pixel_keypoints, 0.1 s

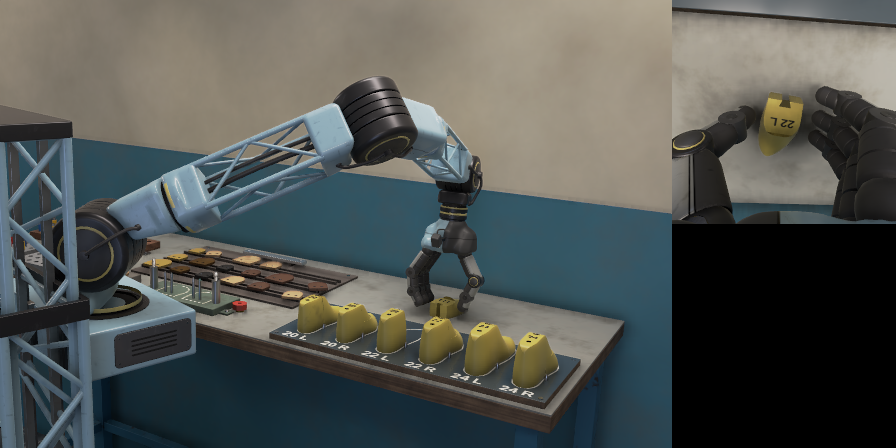R 235 163 1780, -10 99 13, -86 -15 49, 68, tips 0 -46 176, 30 44 178, 0 45 178, -30 45 178. Base. Camera 594, 3 -97 -23

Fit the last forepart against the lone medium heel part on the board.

R612532501625619500586607502t500500500i500500500m500501500r500500500
